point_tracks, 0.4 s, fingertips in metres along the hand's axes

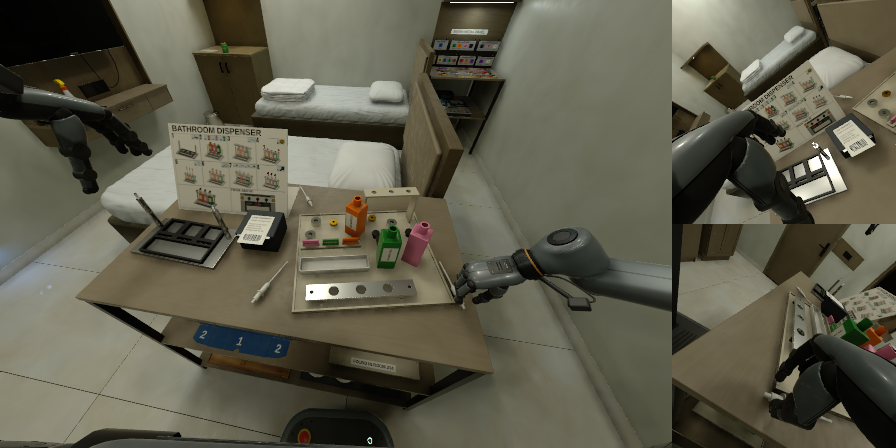R 325 182 550, -4 71 71, -98 -15 10, 12, tips 17 26 123, 25 66 125, 6 44 75, -13 41 66. L -379 -102 387, 0 70 71, -4 71 -70, 96, tips 17 13 122, 29 -106 123, 6 -107 125, -18 -107 121. Base. Head 2 45. Camera 568, 0 -70 -71
0: (493.7, 269.7, 0.466)
1: (474.3, 298.3, 0.549)
2: (460.7, 296.0, 0.552)
3 thumb: (0.017, 0.026, 0.123)
4 index: (0.025, 0.066, 0.125)
5 middle: (0.006, 0.044, 0.075)
6 ring: (-0.013, 0.041, 0.066)
10: (53.5, 84.7, 0.301)
11: (88.5, 183.8, 0.346)
12: (137.7, 148.0, 0.428)
13 thumb: (0.017, 0.013, 0.122)
14 index: (0.029, -0.106, 0.123)
15 middle: (0.006, -0.107, 0.125)
16 ring: (-0.018, -0.107, 0.121)
base: (0.000, 0.000, 0.000)
head: (0.036, 0.793)

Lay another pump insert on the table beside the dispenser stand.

0: (488.9, 276.3, 0.484)
1: (470.4, 303.1, 0.567)
2: (457.4, 300.7, 0.570)
3 thumb: (0.017, 0.027, 0.123)
4 index: (0.025, 0.067, 0.125)
5 middle: (0.006, 0.043, 0.074)
10: (53.7, 84.8, 0.302)
11: (88.6, 183.8, 0.346)
12: (137.7, 148.1, 0.428)
